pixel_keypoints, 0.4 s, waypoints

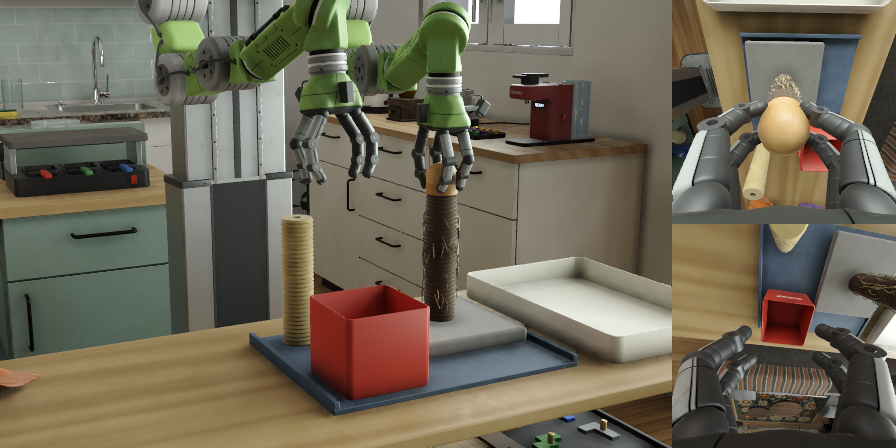R 2 -80 1442, 9 99 11, 82 -13 56, 70, tips 18 -43 147, 18 43 147, -18 43 147, -18 -43 147. L 181 -72 1599, 1 98 22, 43 19 -88, 33, tips 19 24 146, 18 -25 146, -18 -25 146, -18 25 146. Base. Camera 556, -1 -98 -22

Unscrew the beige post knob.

R493304500477425501523416499t500500500i500500500m500500500r500499500 L605329500615434511593433488t499469485i500543477m500544476r500456476 B500500500
